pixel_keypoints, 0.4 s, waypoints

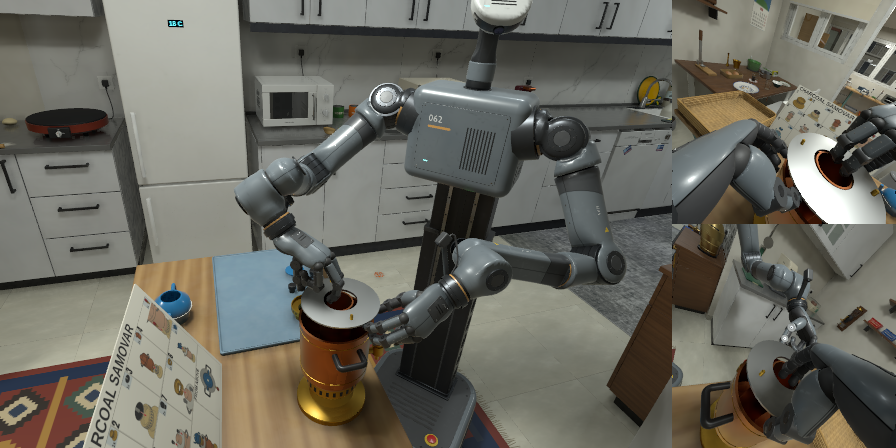R -38 130 818, 5 90 42, 89 16 -43, 57, tips 17 10 124, 27 83 125, 6 84 125, -13 40 66. L 79 181 777, -75 29 59, 40 -51 76, 42, tips 17 -18 124, 26 -76 125, 6 -76 125, -13 -41 67. Base. Camera 781, 5 -88 -47

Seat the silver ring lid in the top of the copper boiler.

R457510525462593507496589490t500494500i501506500m500506500r500500499 L596623500545622503535659497t500501500i500500500m500500500r500500500 B500500500
